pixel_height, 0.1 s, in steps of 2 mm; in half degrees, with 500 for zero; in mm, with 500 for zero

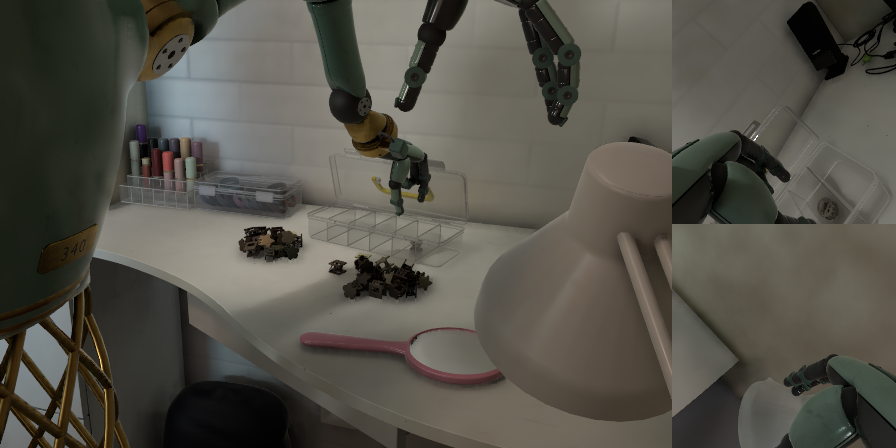R 96 61 452, 0 100 0, 94 0 -33, 81, tips 13 -10 103, 18 89 104, 3 90 105. L 114 282 977, 11 99 12, -67 16 -72, 25, tips 13 -13 105, 13 -65 105, 5 -37 62. Camera 1121, 0 31 95, 100 -1 0

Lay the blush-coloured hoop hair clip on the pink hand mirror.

R478100530500500500500 L409200420500500500499t500500500i500500500m499500500
